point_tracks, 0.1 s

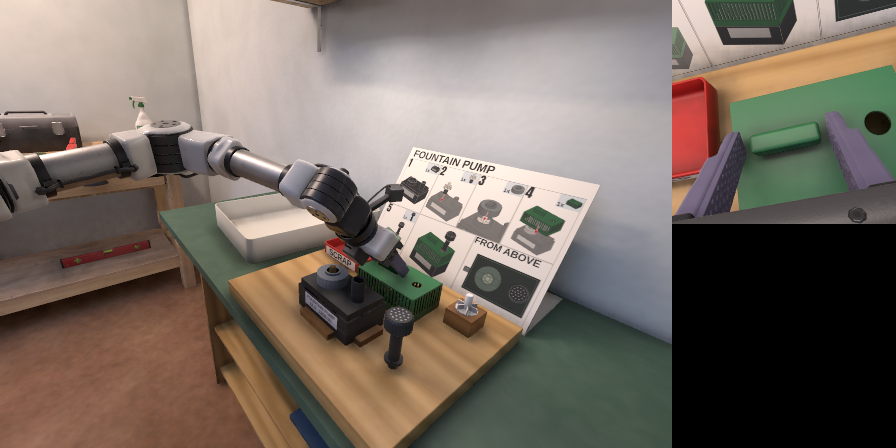R 102 74 626, 50 52 69, 62 34 -70, 62. Base. Camera 1259, 4 -92 -39
0: (360.0, 229.8, 0.543)
1: (372.7, 252.6, 0.654)
2: (403.8, 270.5, 0.597)
base: (0.000, 0.000, 0.000)

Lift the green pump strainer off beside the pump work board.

0: (360.1, 230.1, 0.542)
1: (371.1, 251.8, 0.658)
2: (405.8, 271.9, 0.594)
